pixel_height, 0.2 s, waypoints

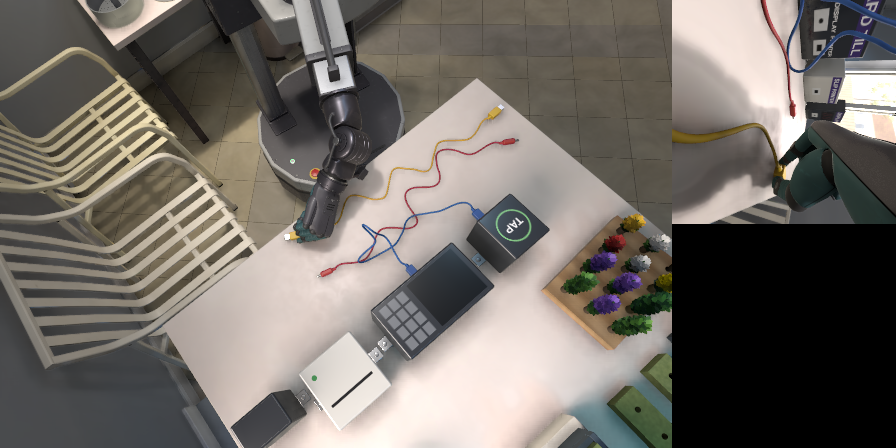R -175 892 296, -75 65 -12, 15 0 -99, 0, tips 14 38 122, 17 64 123, 7 32 71, -8 28 65, -17 30 57. Base. Camera 906, -10 94 33, 99 10 0

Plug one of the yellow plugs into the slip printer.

R297229033t502513495i500487496m500501499r500501498l501501500 B500500500
